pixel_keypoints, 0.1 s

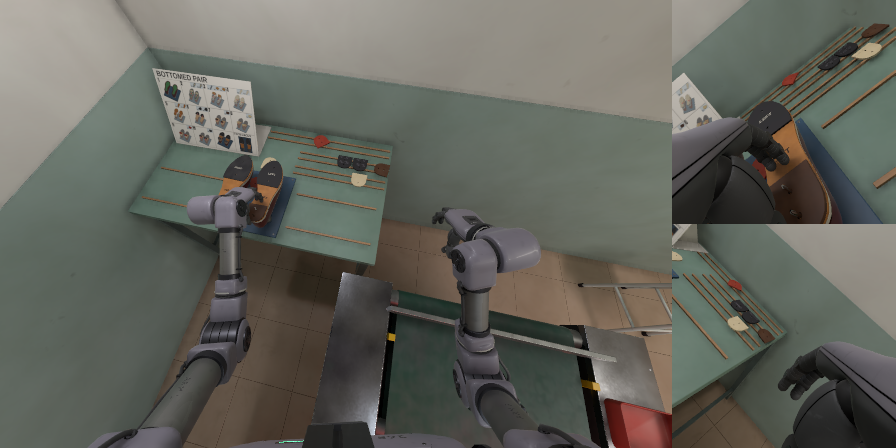R 299 30 635, 0 39 92, -4 -92 39, 71, tips 15 4 125, 24 89 125, 5 89 125, -11 40 66, -27 38 59. L -290 -48 792, 0 40 92, -22 89 -39, 78, tips 15 -1 124, 25 -92 125, 5 -97 125, -11 -40 65, -27 -38 59. Base. Camera 1652, 0 -39 -92

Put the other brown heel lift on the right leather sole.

R626487500t500500500i500500500m500500500r500500500l500500500 L401447473410491479420459474t500500500i500500500m500504500r500500501l500500500
